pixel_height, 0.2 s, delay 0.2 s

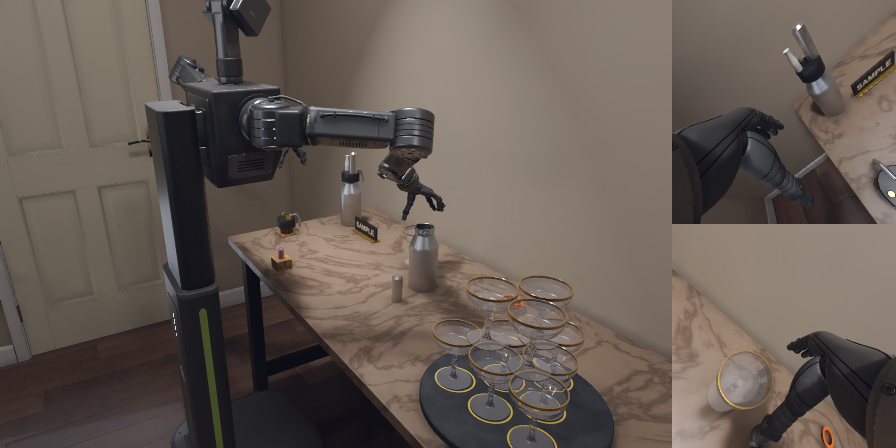R 244 501 1397, 6 100 3, 86 -7 50, 81, tips 13 -21 98, 17 97 101, 4 100 99, -11 101 96, -24 97 79. L -171 443 1808, 0 100 0, -87 0 -49, 81, tips 13 10 103, 18 -89 104, 3 -90 105, -11 -90 102, -24 -88 86. Base. Camera 675, -1 35 94, 100 2 0

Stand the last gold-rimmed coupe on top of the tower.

R416221137501493500500t500500499i500503497m500500500r500500499 L291163231
